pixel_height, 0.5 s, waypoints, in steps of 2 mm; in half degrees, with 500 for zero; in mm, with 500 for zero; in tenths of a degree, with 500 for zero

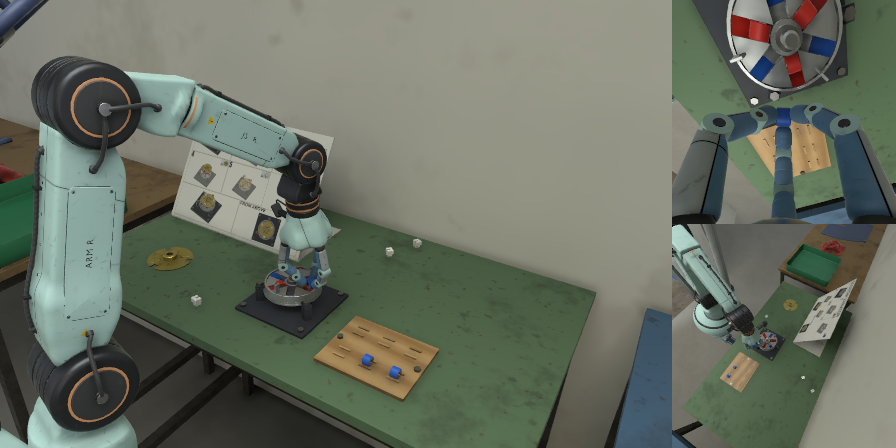R -35 580 877, 9 99 6, 98 -9 16, 15, tips 0 -16 146, 14 8 146, -13 7 146. Base. Camera 1523, 1 47 88, 100 -2 0

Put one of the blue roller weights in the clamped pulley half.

R299272473494543506485t500503499i497497498m500499500 B500500500
